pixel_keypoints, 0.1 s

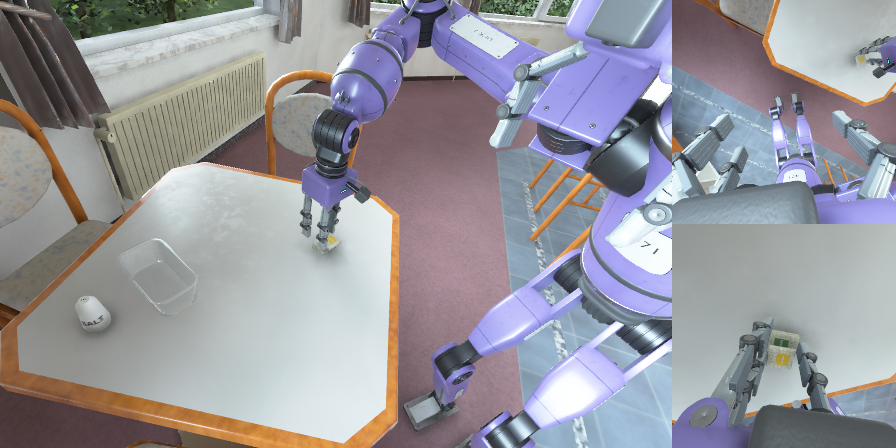R -30 14 764, -12 75 65, 68 -42 60, 43. L 200 -37 293, -13 75 65, -44 -64 64, 128. Camera 1347, 13 -75 -65

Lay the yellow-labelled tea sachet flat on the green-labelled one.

R488445516474514517490499511 L823214500
